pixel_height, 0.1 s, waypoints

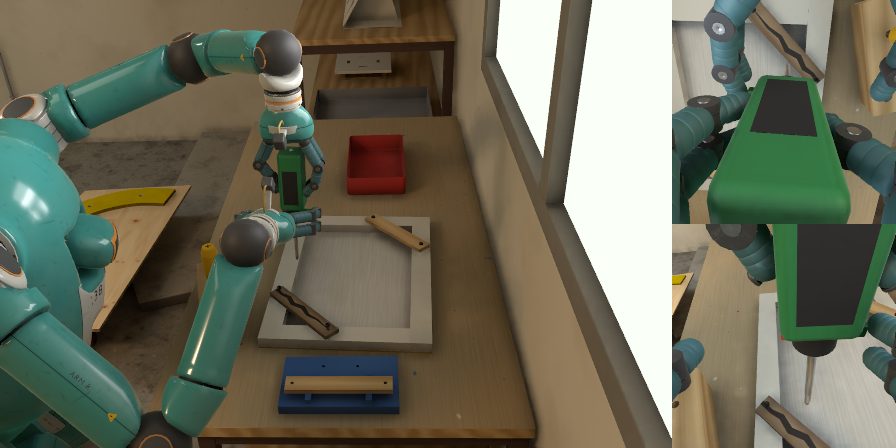R -125 627 1052, 13 37 92, 99 1 -14, 100, tips 0 -59 145, 12 58 146, -12 58 147. L -103 571 1063, 1 100 0, -99 1 13, 35, tips 0 27 144, 12 -26 146, -12 -26 146. Base. Camera 870, -3 52 85, 100 5 0

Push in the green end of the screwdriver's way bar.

R274216243501500500499t500500500i500499500m500500500 L291184299500500500486t500465484i500528489m500528490
